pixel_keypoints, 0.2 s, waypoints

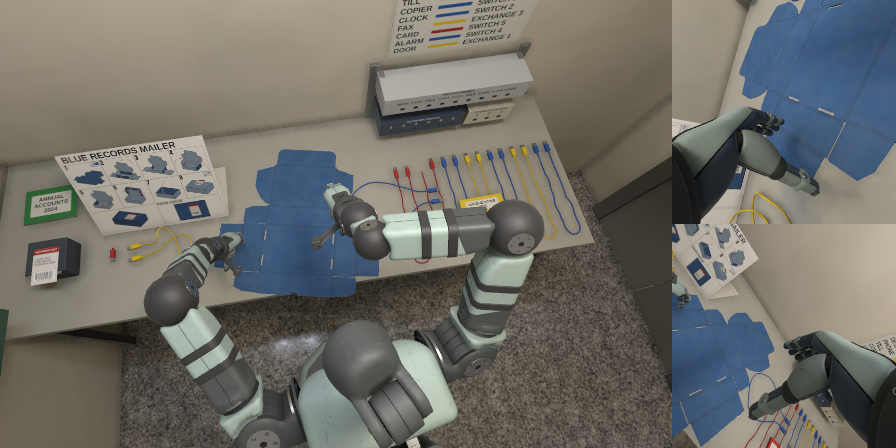R -3 -26 907, 0 35 94, -34 -88 33, 81, tips 13 -10 103, 18 89 104, 3 90 105, -11 90 102. L -309 94 1181, -13 54 83, -33 77 -55, 81, tips 13 10 103, 18 -89 104, 3 -90 105, -11 -90 102. Base. Camera 2084, 0 -35 -94

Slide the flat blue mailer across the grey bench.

R497449500 L399500516396550520411510515 B500500500
